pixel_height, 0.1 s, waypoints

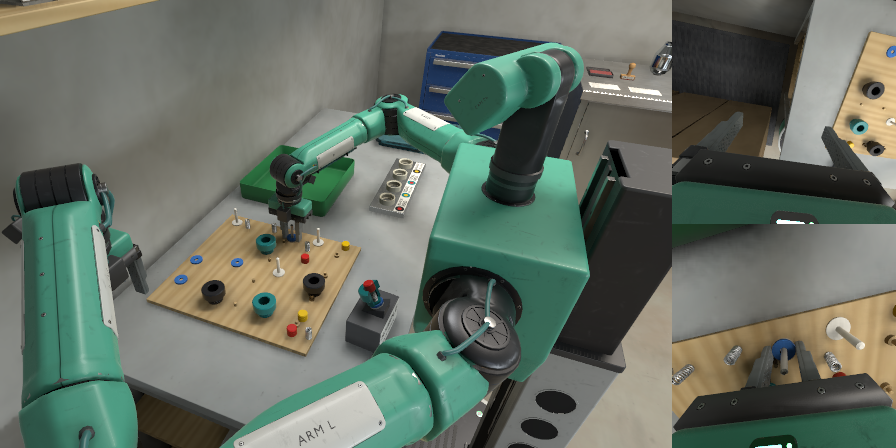R -110 739 928, 1 100 0, 91 -1 -41, 32. L -325 488 420, -1 100 0, 35 0 94, 110. Camera 767, 1 60 80, 100 -2 0

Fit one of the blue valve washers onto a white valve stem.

R291235027500500500507 L111312278499500499500
